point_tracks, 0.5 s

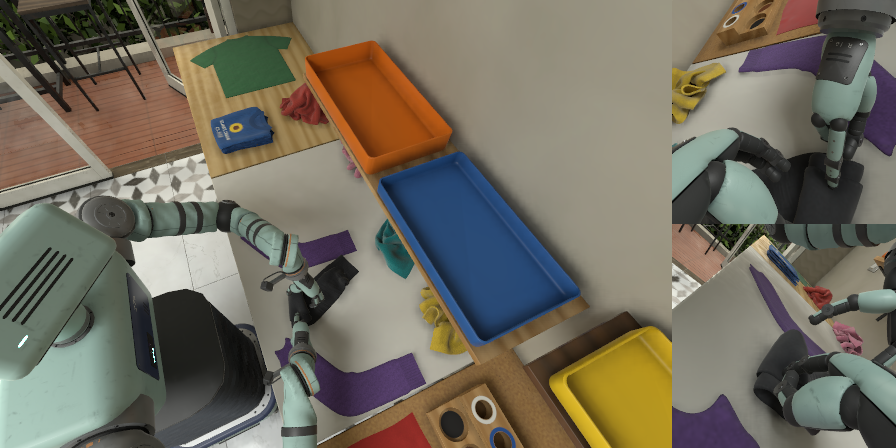R -94 303 863, -2 34 94, -2 -94 34, 0, tips 28 65 79, 24 93 102, 5 34 54. L -95 203 857, -33 53 78, -90 -43 -9, 57, tips 12 -5 105, 18 -74 105, 3 -74 106. Base. Camera 1696, 1 -51 -86
0: (296.5, 332.0, 0.751)
1: (300.7, 336.7, 0.860)
2: (300.8, 329.0, 0.867)
3: (0.028, 0.065, 0.079)
4: (0.024, 0.093, 0.102)
5: (0.005, 0.034, 0.054)
10: (312.6, 280.2, 0.764)
11: (287.6, 291.6, 0.854)
12: (313.1, 303.0, 0.861)
13: (0.012, -0.005, 0.105)
14: (0.018, -0.074, 0.105)
15: (0.003, -0.074, 0.106)
base: (0.000, 0.000, 0.000)

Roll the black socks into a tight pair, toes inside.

0: (296.5, 331.9, 0.751)
1: (300.7, 336.7, 0.860)
2: (300.8, 329.0, 0.867)
10: (292.1, 274.7, 0.771)
11: (282.6, 292.7, 0.871)
12: (310.1, 300.5, 0.857)
13: (0.013, -0.003, 0.105)
14: (0.018, -0.076, 0.105)
15: (0.003, -0.075, 0.106)
